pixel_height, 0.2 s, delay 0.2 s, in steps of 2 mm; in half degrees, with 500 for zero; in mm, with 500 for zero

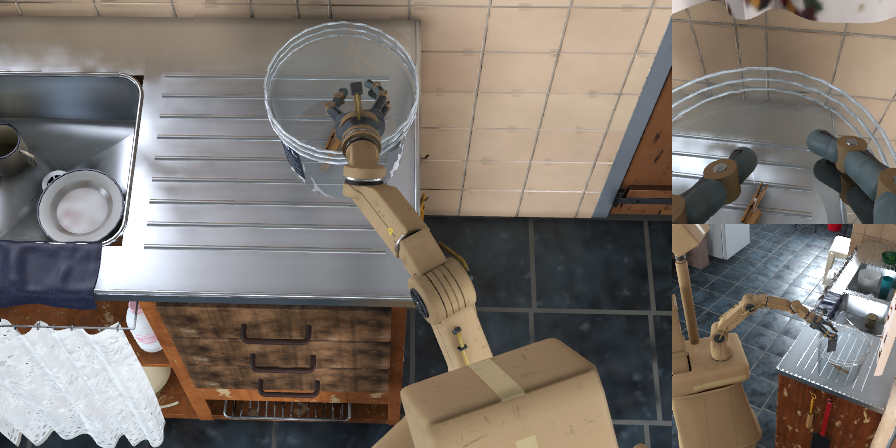R -16 1537 967, -4 40 92, 99 -8 8, 29, tips 0 -22 122, 10 19 123, -10 23 123. Camera 2680, -3 90 43, 100 3 0

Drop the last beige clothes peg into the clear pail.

R369091599505500503504t500499500i500504500m500501500
